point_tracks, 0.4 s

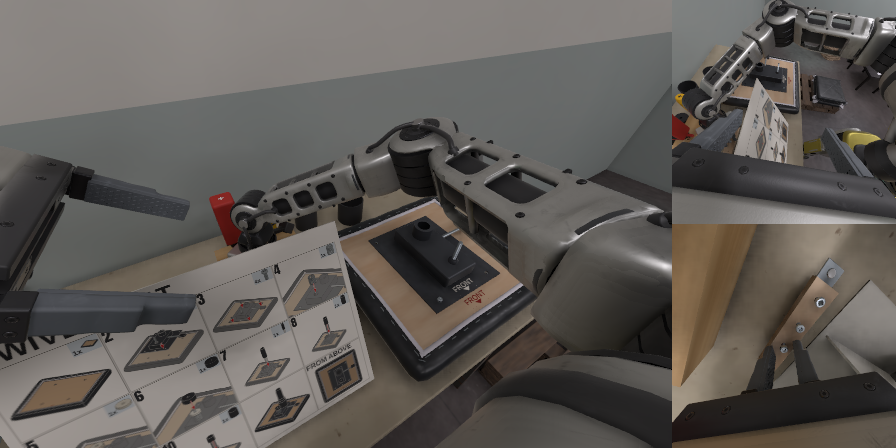R -151 156 560, -4 85 53, 96 17 -20, 26. L -134 20 216, 74 21 64, 42 60 -68, 110. Base. Head -29 41. Camera 1265, 0 -75 -66
0: (258.4, 251.2, 0.497)
1: (255.1, 293.2, 0.565)
2: (274.4, 298.1, 0.556)
10: (-85.0, 213.8, 0.139)
11: (171.3, 313.7, 0.171)
12: (172.5, 204.3, 0.260)
base: (0.000, 0.000, 0.000)
head: (-0.504, 0.724)

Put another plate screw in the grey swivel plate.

0: (258.6, 251.4, 0.498)
1: (260.7, 294.7, 0.563)
2: (269.2, 296.9, 0.559)
10: (-84.3, 213.7, 0.139)
11: (171.5, 313.5, 0.171)
12: (172.7, 204.2, 0.260)
head: (-0.506, 0.723)
